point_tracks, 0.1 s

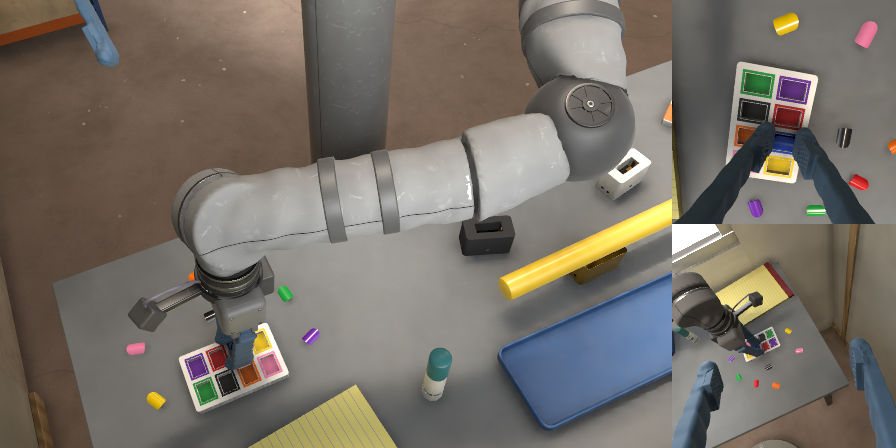R -293 -152 691, 21 97 14, -98 21 2, 124. L -123 146 847, -8 61 79, -42 -74 52, 19. Camera 802, -1 -57 -82
0: (3.3, -57.2, 0.674)
1: (108.0, 52.5, 0.690)
2: (-33.8, 83.4, 0.693)
10: (229.2, 291.5, 0.752)
11: (227.5, 330.8, 0.857)
12: (238.7, 358.0, 0.836)

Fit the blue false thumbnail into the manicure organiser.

0: (3.3, -57.2, 0.674)
1: (107.9, 52.5, 0.690)
2: (-33.9, 83.4, 0.693)
10: (229.3, 291.3, 0.751)
11: (227.1, 329.7, 0.857)
12: (239.1, 358.9, 0.835)
